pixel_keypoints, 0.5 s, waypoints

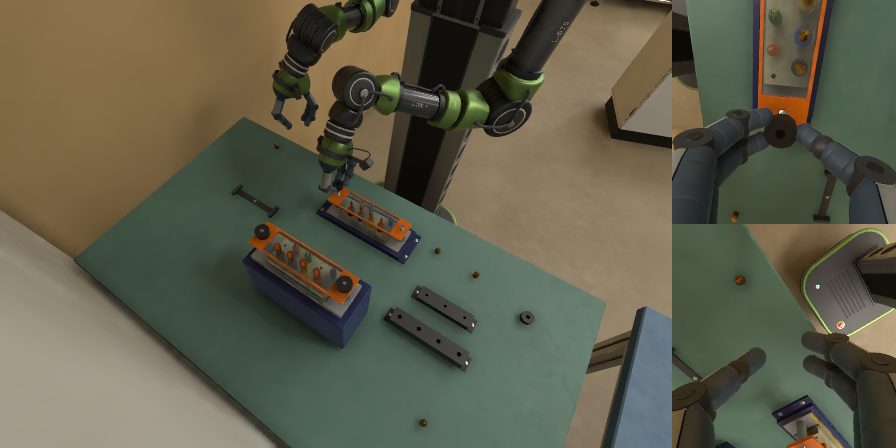R -103 -271 920, 2 53 85, 90 -37 21, 30, tips 0 -24 146, 12 23 147, -12 23 147. L 3 -95 828, 3 51 86, -57 72 -40, 19, tips 0 18 145, 12 -18 146, -12 -19 146. Base. Camera 763, -2 -53 -85

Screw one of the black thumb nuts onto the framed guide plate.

R454286500451351499470340501t500499500i500500500m500501500 L499395518498450519504440512t500490496i500509497m500509497 B500500500
